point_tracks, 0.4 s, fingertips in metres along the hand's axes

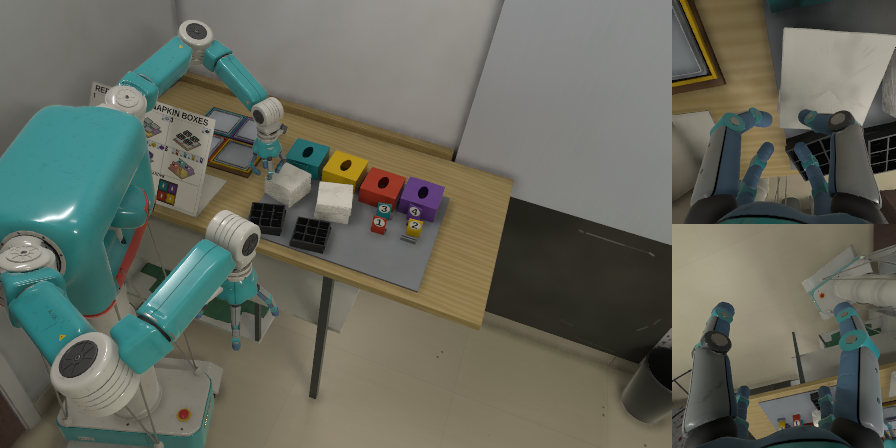R -191 170 1068, -10 71 70, -10 -71 70, 126, tips 0 -73 124, 73 0 123, 0 73 123, -72 0 123. L -212 -163 1705, -9 71 70, 96 -13 26, 42, tips 0 30 123, 26 0 122, 0 -26 122, -26 0 122. Base. Camera 2023, 9 -71 -70
0: (234.2, 271.1, 0.984)
1: (235.3, 343.9, 1.017)
2: (236.9, 281.8, 1.119)
3 thumb: (0.000, -0.073, 0.124)
4 index: (0.073, 0.000, 0.123)
5 middle: (0.000, 0.073, 0.123)
6 ring: (-0.072, 0.000, 0.123)
10: (266.4, 138.2, 1.621)
11: (276.1, 168.9, 1.713)
12: (256.2, 171.1, 1.697)
13 thumb: (0.000, 0.030, 0.123)
14 index: (0.026, 0.000, 0.122)
15 middle: (0.000, -0.026, 0.122)
16 ring: (-0.026, 0.000, 0.122)
base: (0.000, 0.000, 0.000)

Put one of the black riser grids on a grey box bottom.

0: (234.3, 271.2, 0.984)
1: (235.4, 343.8, 1.017)
2: (237.0, 281.9, 1.119)
3 thumb: (0.000, -0.072, 0.124)
4 index: (0.072, 0.000, 0.123)
5 middle: (0.000, 0.072, 0.124)
10: (265.4, 159.1, 1.550)
11: (276.6, 191.7, 1.637)
12: (253.9, 190.5, 1.632)
14 index: (0.030, 0.000, 0.123)
15 middle: (0.000, -0.030, 0.123)
16 ring: (-0.030, 0.000, 0.123)
